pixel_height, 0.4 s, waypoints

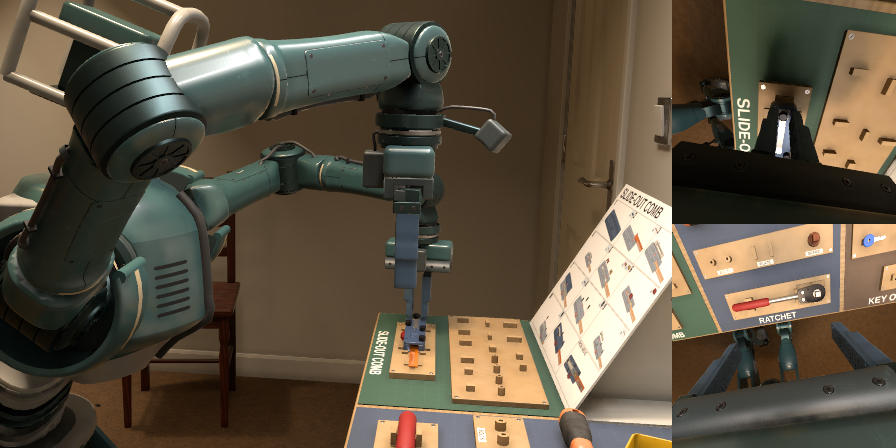R 74 181 802, 0 100 0, -8 0 -100, 110. L 148 388 1345, 0 100 0, 97 0 -24, 15. Base. Camera 432, 0 18 98, 100 -2 0

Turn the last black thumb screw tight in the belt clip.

R404261251 L416308045499387500500 B500500500
